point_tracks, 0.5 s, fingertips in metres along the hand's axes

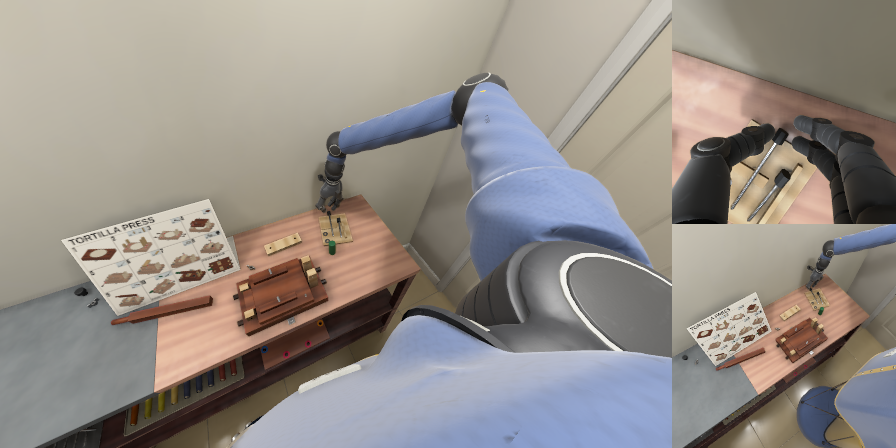R -38 -82 1096, -13 56 82, 78 -46 43, 23, tips 0 -23 176, 15 22 178, -15 22 178. Base. Head -30 49. Camera 1703, 0 -65 -76
0: (329.9, 189.7, 0.997)
1: (323.8, 208.2, 1.087)
2: (330.7, 204.5, 1.105)
3 thumb: (0.000, -0.023, 0.176)
4 index: (0.015, 0.022, 0.178)
5 middle: (-0.015, 0.022, 0.178)
base: (0.000, 0.000, 0.000)
head: (-0.520, 0.850)

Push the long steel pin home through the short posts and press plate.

0: (328.0, 192.0, 1.008)
1: (323.5, 210.2, 1.099)
2: (330.5, 206.2, 1.116)
3 thumb: (0.000, -0.024, 0.176)
5 middle: (-0.015, 0.022, 0.179)
